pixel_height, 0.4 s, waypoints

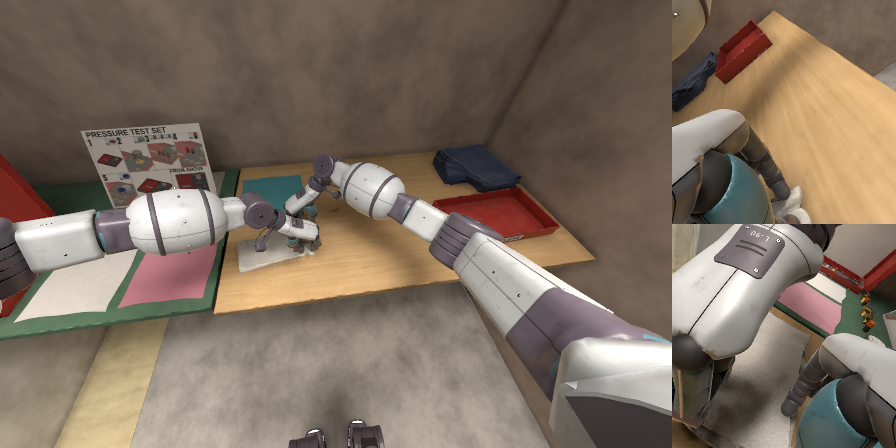R -130 668 544, -2 99 -10, -97 -4 -25, 24, tips 21 27 153, 22 89 155, 9 54 93. L -102 674 450, -1 100 9, -98 1 -21, 6, tips 22 -39 151, 24 -77 153, 9 -54 89. Base. Camera 700, 0 77 64, 100 0 0

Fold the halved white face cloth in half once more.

R300226027500500501500t500500500i500500500m500500500 L306247026500500500504t499502501i499497502m500500495 B500500500
